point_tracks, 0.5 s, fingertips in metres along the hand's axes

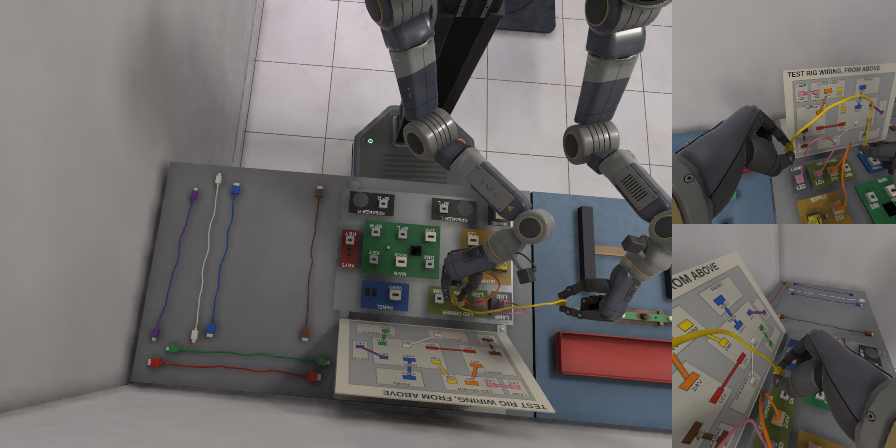R 264 161 1038, -5 75 66, -100 -8 1, 2, tips 16 34 125, 16 59 126, 6 45 65, -10 42 58, -21 41 52. L 473 162 958, -62 19 76, 0 -97 24, 3, tips 16 -33 124, 16 -58 126, 7 -44 65, -10 -42 58, -22 -41 53. Base. Camera 1206, 1 -24 -97
0: (466.0, 257.1, 0.960)
1: (458.3, 295.5, 1.038)
2: (448.2, 294.7, 1.038)
3 thumb: (0.016, 0.034, 0.125)
4 index: (0.016, 0.059, 0.126)
5 middle: (0.006, 0.045, 0.065)
6 ring: (-0.010, 0.042, 0.058)
7 little: (-0.021, 0.041, 0.052)
10: (629.0, 297.9, 0.867)
11: (564.2, 296.2, 0.961)
12: (565.5, 307.5, 0.955)
13 thumb: (0.016, -0.033, 0.124)
14 index: (0.016, -0.058, 0.126)
15 middle: (0.007, -0.044, 0.065)
16 ring: (-0.010, -0.042, 0.058)
17 little: (-0.022, -0.041, 0.053)
base: (0.000, 0.000, 0.000)

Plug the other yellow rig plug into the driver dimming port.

0: (461.4, 254.5, 1.013)
1: (452.5, 295.1, 1.082)
2: (444.0, 294.1, 1.082)
3 thumb: (0.018, 0.044, 0.122)
4 index: (0.017, 0.049, 0.123)
5 middle: (0.006, 0.045, 0.064)
6 ring: (-0.010, 0.043, 0.057)
10: (614.7, 300.1, 0.862)
11: (551.1, 298.9, 0.956)
12: (552.2, 308.8, 0.951)
13 thumb: (0.016, -0.042, 0.121)
14 index: (0.017, -0.049, 0.123)
15 middle: (0.007, -0.044, 0.064)
16 ring: (-0.010, -0.043, 0.057)
17 little: (-0.021, -0.041, 0.052)
